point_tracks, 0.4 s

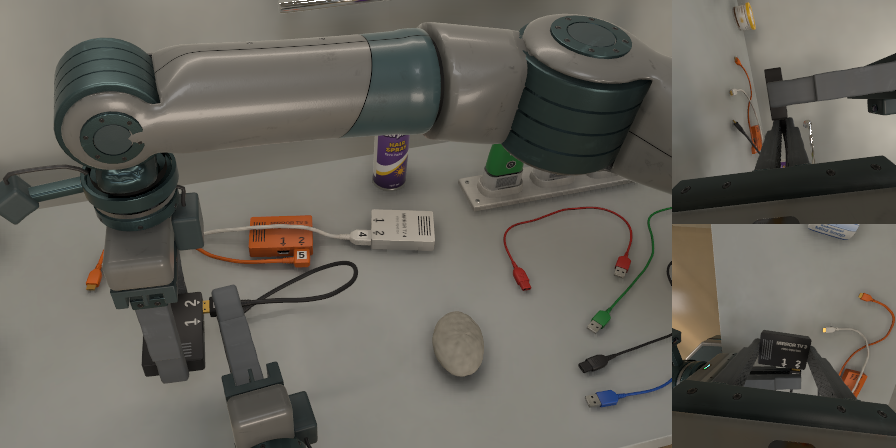R -153 99 661, 0 70 72, -15 -71 69, 79. L -106 80 688, -31 -68 66, 0 -70 -72, 9. Camera 662, 0 -70 -72
0: (148.4, 242.1, 0.575)
1: (172.4, 373.5, 0.626)
2: (173.1, 288.0, 0.695)
10: (255.1, 409.6, 0.608)
11: (224.9, 295.2, 0.677)
12: (228.1, 313.6, 0.698)

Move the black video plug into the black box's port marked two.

0: (148.5, 242.3, 0.575)
1: (172.7, 369.0, 0.630)
2: (173.4, 292.0, 0.691)
10: (230.2, 413.0, 0.606)
11: (202.9, 300.7, 0.678)
12: (205.6, 313.5, 0.692)
